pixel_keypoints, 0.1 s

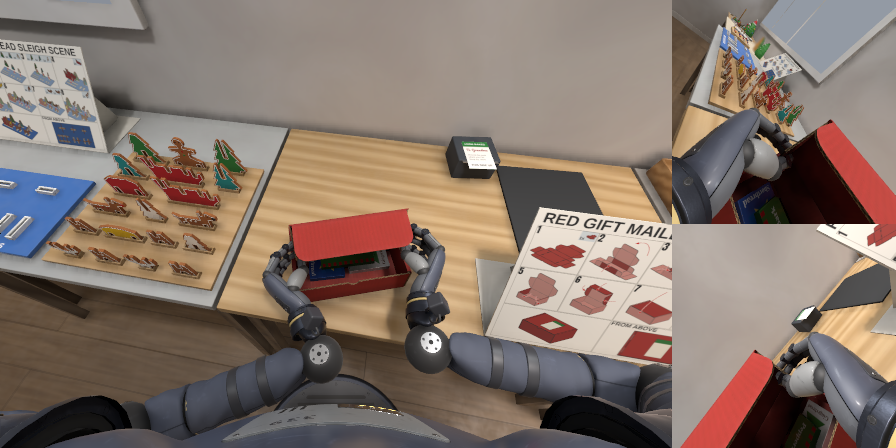R 135 18 586, -52 -65 55, 85 -44 28, 1, tips 15 45 122, 21 61 125, 5 60 125, -12 56 121, -27 58 110. L -89 51 599, 19 -76 63, 98 17 -10, 1, tips 13 -35 123, 20 -51 124, 6 -51 126, -13 -48 121, -28 -59 109. Base. Head 0 56. Camera 1450, 0 -57 -82

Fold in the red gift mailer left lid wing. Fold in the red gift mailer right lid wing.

R606581505560517507567512504t501512495i499489496m499494497r501498500l500500500 L438614504461536504455534503t501487496i500506498m498513493r500502499l500501500 B500500500
